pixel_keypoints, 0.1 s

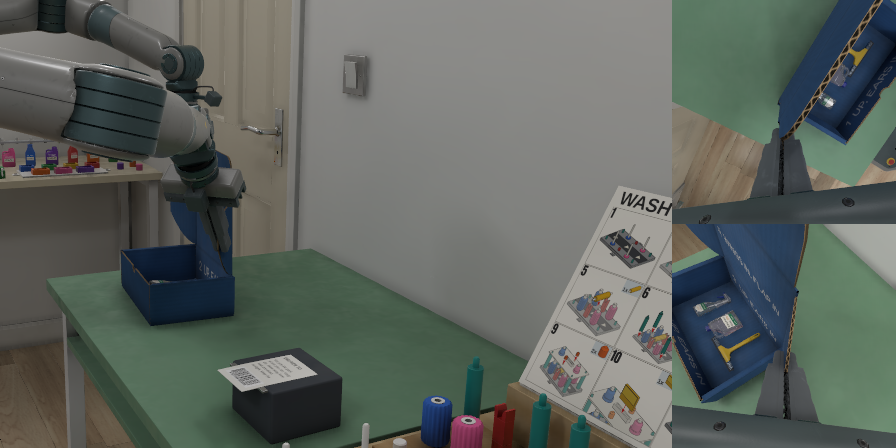R -204 33 1455, 11 69 71, 97 9 -24, 3. L -317 -71 1697, -3 97 24, -41 21 -89, 2. Base. Camera 1298, 4 -97 -24

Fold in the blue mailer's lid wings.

R355454506374524505386527501 L343363494343451493348446497 B500500500
